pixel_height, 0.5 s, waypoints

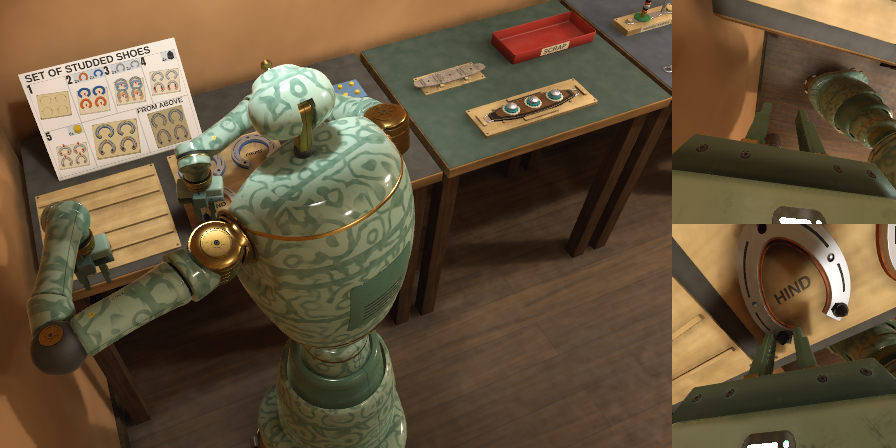R -351 1268 1094, -1 100 0, 99 1 10, 26. L -546 1178 826, 1 100 0, 92 -1 38, 35. Base. Camera 1303, -1 77 64, 100 1 0

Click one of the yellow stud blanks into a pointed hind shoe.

R205208057500500500500 L096280126500500500500 B500500500
